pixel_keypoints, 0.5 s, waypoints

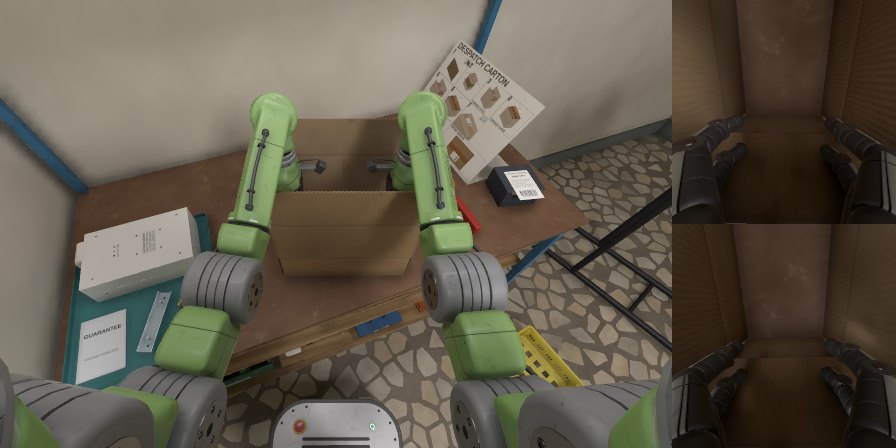R 154 -51 765, -1 57 82, 0 -82 57, 90, tips 18 -53 147, 18 53 146, -18 52 147, -18 -52 147. L -110 -50 764, 1 57 82, 0 82 -57, 90, tips 18 53 146, 18 -53 147, -18 -52 146, -18 52 147. Base. Head 0 55. Camera 785, 0 -57 -82

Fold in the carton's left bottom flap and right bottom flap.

R573409484557491479552435487t500500500i500500501m500501500r500500500 L446409483461487485464438481t501500501i500500500m500501500r500500500 B500500500
